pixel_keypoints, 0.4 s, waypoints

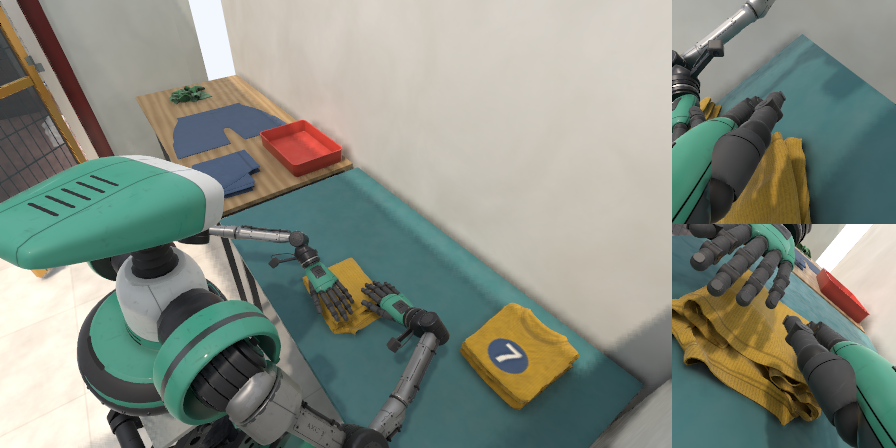R 135 275 1047, -17 52 84, -51 -77 38, 26, tips 55 104 74, 27 141 99, 5 150 106, -17 144 98, -40 123 85. L -32 254 1075, 19 90 39, -53 -24 82, 29, tips 55 -104 74, 27 -144 97, 4 -152 104, -17 -144 98, -40 -123 85. Base. Camera 1717, -2 -75 -66

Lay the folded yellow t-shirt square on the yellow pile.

R559598470552633471541609475t500500500i500502498m499504496r500501499l500500500 L479551471482598476492610468t501500500i500500500m500498498r500500500l500500500 B500500500
